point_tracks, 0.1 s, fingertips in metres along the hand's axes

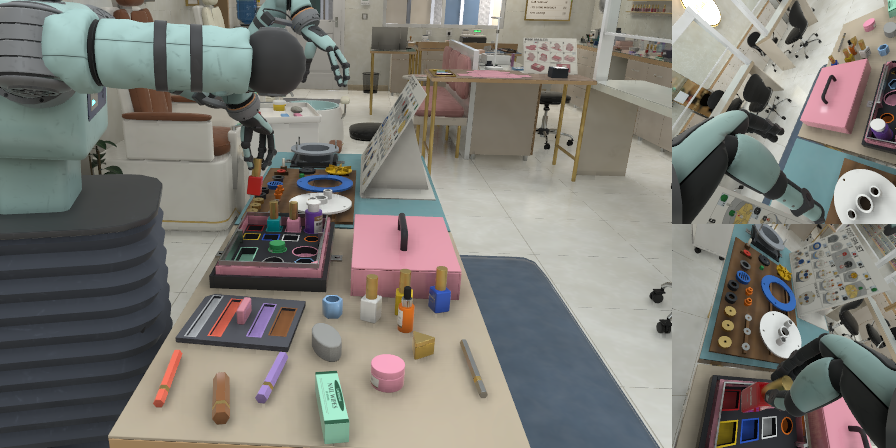R -162 -122 1195, -9 96 27, 62 -15 77, 11, tips 12 27 104, 18 50 106, 3 51 106. L -30 -311 1274, -2 94 35, -84 -20 50, 81, tips 13 10 103, 18 -89 104, 3 -90 105. Base. Camera 466, 2 -94 -35
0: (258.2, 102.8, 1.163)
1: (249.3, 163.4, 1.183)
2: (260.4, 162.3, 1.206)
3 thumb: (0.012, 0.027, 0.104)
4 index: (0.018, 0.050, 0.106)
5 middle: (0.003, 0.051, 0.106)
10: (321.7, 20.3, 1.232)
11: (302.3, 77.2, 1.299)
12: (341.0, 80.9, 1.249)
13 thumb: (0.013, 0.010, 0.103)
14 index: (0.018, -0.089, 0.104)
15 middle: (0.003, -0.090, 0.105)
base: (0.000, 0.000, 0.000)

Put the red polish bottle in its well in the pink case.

0: (256.8, 107.4, 1.170)
1: (249.9, 167.4, 1.195)
2: (257.1, 166.5, 1.210)
3 thumb: (0.013, 0.036, 0.101)
4 index: (0.017, 0.045, 0.105)
5 middle: (0.003, 0.046, 0.104)
10: (321.8, 20.3, 1.231)
11: (302.4, 77.2, 1.298)
12: (341.1, 80.9, 1.248)
